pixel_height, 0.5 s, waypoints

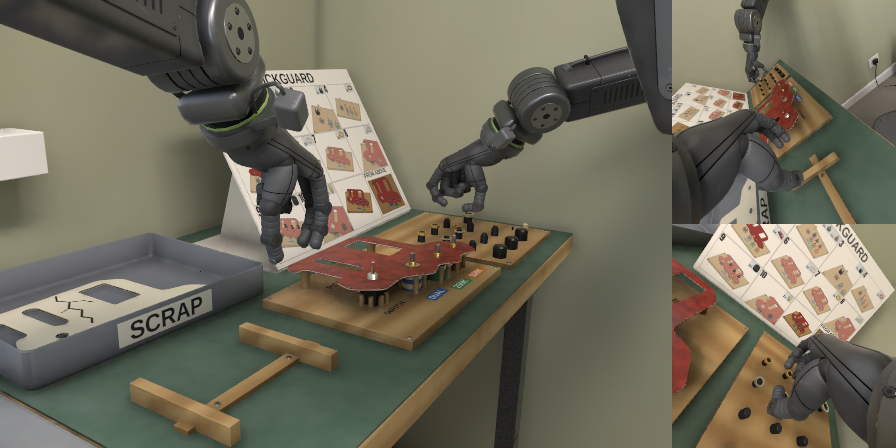R 183 221 892, -5 100 4, -76 -6 64, 14, tips 14 21 91, 14 59 91, 6 36 62, -8 33 55, -18 33 50. L -38 164 532, 0 100 0, -52 0 -85, 40, tips 13 -13 104, 20 -66 105, 6 -65 105, -8 -34 56, -18 -33 50. Base. Camera 273, 0 26 96, 100 -1 0

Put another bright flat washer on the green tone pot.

R459226015501514500500t500500500i500500500m500500500l501500500 L293242108500500500499t500500500i500501500m500499500r499500500l500500500
